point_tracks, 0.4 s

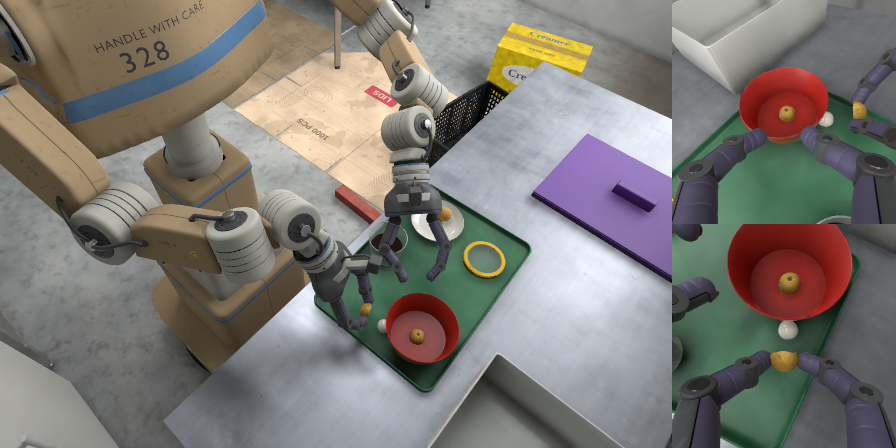R 47 139 736, 46 62 64, -29 78 -55, 20, tips 0 -18 146, 0 19 146. L 133 81 733, 7 100 2, -100 6 7, 29, tips 0 23 145, 0 -22 146. Base. Camera 734, 1 -57 -82
0: (329.1, 266.9, 0.660)
1: (366.5, 296.9, 0.747)
2: (360.2, 318.4, 0.725)
3: (0.000, -0.018, 0.146)
4: (0.000, 0.019, 0.146)
10: (411.3, 199.2, 0.731)
11: (401.0, 273.2, 0.735)
12: (430.9, 271.5, 0.731)
13: (0.000, 0.023, 0.145)
14: (0.000, -0.022, 0.146)
base: (0.000, 0.000, 0.000)

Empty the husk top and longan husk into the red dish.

0: (328.2, 256.6, 0.637)
1: (365.6, 292.8, 0.721)
2: (361.4, 306.6, 0.707)
3: (0.000, -0.010, 0.143)
4: (0.000, 0.006, 0.142)
10: (412.8, 184.6, 0.734)
11: (400.5, 258.2, 0.737)
12: (430.9, 257.3, 0.731)
13: (0.000, 0.023, 0.146)
14: (0.000, -0.023, 0.146)
